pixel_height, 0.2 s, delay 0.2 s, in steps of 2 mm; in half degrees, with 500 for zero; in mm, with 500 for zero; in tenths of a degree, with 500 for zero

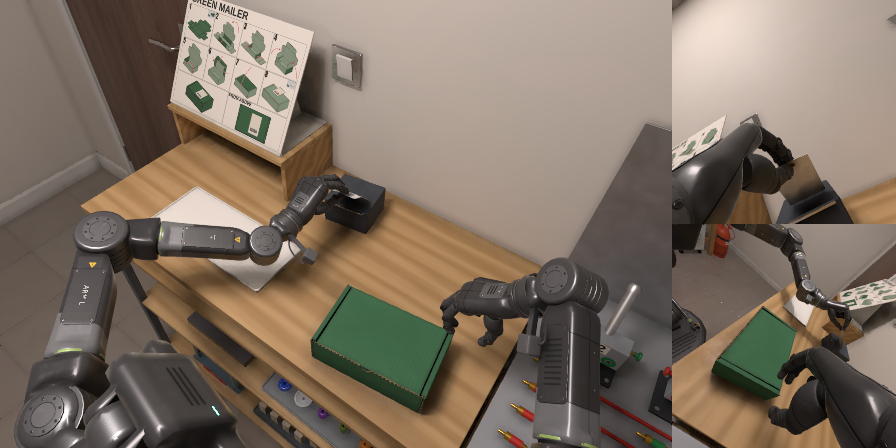R 232 722 421, 1 100 0, -83 1 55, 39, tips 15 19 125, 23 74 125, 7 74 125, -10 40 66, -21 39 59. L 12 717 777, 63 46 63, -22 88 -42, 0, tips 16 -43 123, 24 -52 125, 8 -52 125, -10 -43 56, -22 -42 51. Base. Camera 1686, 0 73 69, 100 0 0

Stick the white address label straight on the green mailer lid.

R467331482t500500499i500500499m500500500r500500500l500500500 L349210493500501500500t503474486i496514493m496516491r500499500l500500500 B500500500
